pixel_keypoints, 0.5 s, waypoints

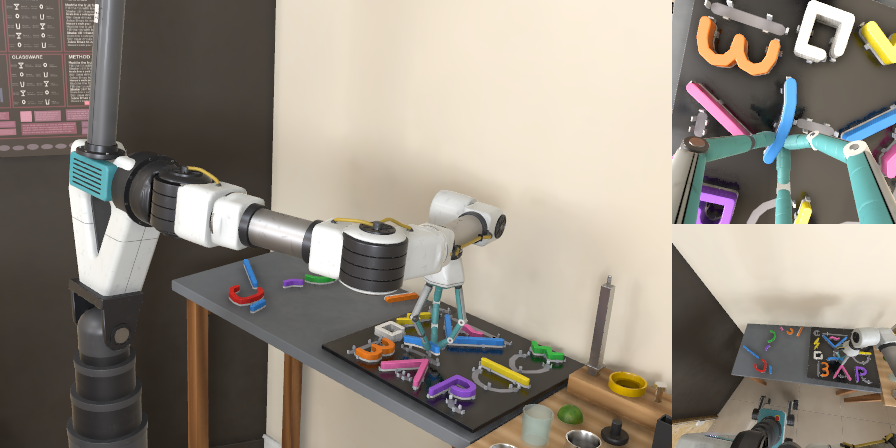R 204 246 1732, -7 92 38, 87 -13 47, 6, tips 0 -17 199, 5 2 198, -5 2 198. Base. Camera 833, 5 -94 -32

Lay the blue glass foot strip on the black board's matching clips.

R604611503590691503602686504t500520493i491486494m509484493 B500500500
